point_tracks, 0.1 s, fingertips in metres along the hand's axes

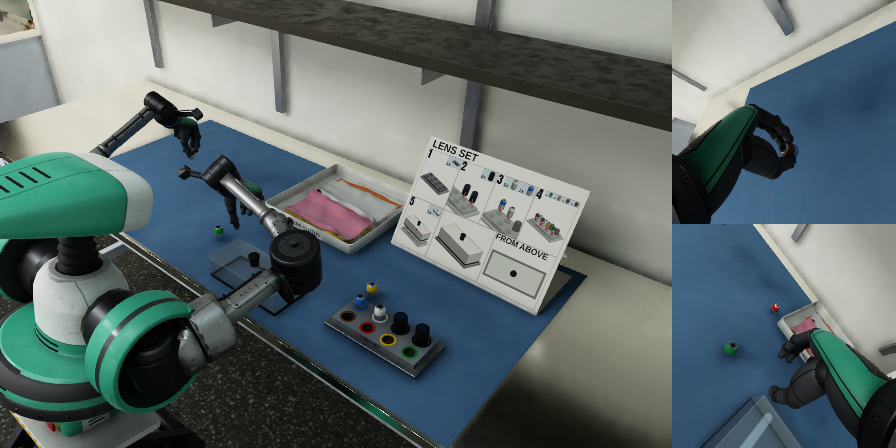R -241 -18 1472, 1 81 59, 28 -57 77, 45, tips 15 17 125, 24 77 126, 6 77 126, -10 41 66, -22 39 59. L -441 -225 1761, 1 81 59, -23 58 -78, 16, tips 15 -30 124, 24 -59 125, 6 -62 125, -10 -43 56, -22 -42 51. Base. Camera 906, 0 -83 -55
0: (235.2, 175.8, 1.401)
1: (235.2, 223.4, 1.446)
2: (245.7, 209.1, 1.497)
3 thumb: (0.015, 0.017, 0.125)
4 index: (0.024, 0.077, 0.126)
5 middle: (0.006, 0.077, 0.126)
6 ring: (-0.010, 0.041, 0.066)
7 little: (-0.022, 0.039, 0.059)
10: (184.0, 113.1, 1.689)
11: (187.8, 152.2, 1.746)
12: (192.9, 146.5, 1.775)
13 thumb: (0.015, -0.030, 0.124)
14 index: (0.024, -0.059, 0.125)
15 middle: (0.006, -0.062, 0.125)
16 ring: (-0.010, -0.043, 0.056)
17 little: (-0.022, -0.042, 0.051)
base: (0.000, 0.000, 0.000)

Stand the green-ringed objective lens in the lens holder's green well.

0: (222.2, 173.5, 1.416)
1: (223.3, 220.7, 1.462)
2: (232.5, 206.1, 1.513)
4 index: (0.024, 0.076, 0.126)
10: (184.0, 113.1, 1.689)
11: (188.9, 150.9, 1.752)
12: (191.9, 147.6, 1.769)
13 thumb: (0.016, -0.041, 0.121)
14 index: (0.023, -0.054, 0.123)
15 middle: (0.006, -0.057, 0.123)
16 ring: (-0.010, -0.043, 0.055)
17 little: (-0.021, -0.041, 0.051)
